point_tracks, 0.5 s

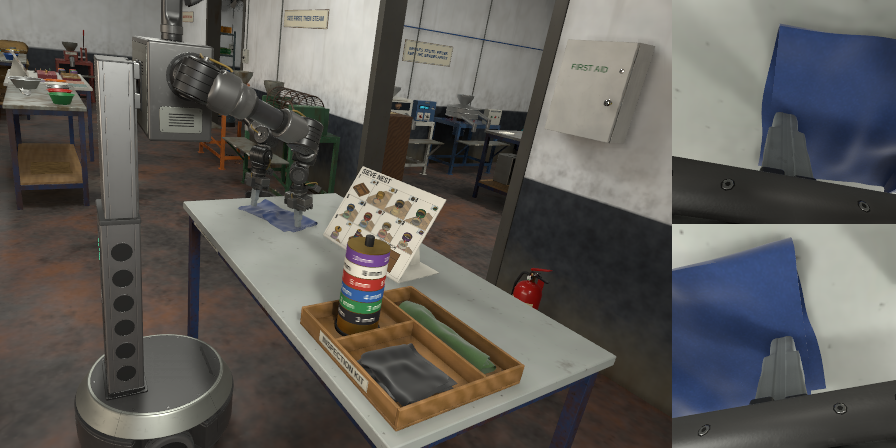R -148 -2 1850, -5 91 41, 74 31 -59, 0. L -350 -89 2022, -19 95 26, 73 31 -61, 0. Base. Camera 654, 12 -93 -34
0: (297.6, 193.8, 1.801)
1: (295.2, 221.8, 1.856)
2: (298.8, 223.4, 1.844)
10: (257.0, 174.7, 1.991)
11: (254.5, 202.7, 2.016)
12: (251.6, 201.4, 2.028)
base: (0.000, 0.000, 0.000)

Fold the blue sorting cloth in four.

0: (297.6, 191.6, 1.796)
1: (295.2, 219.7, 1.851)
2: (298.8, 221.3, 1.839)
10: (256.2, 172.3, 1.983)
11: (254.0, 200.5, 2.010)
12: (251.0, 199.2, 2.022)
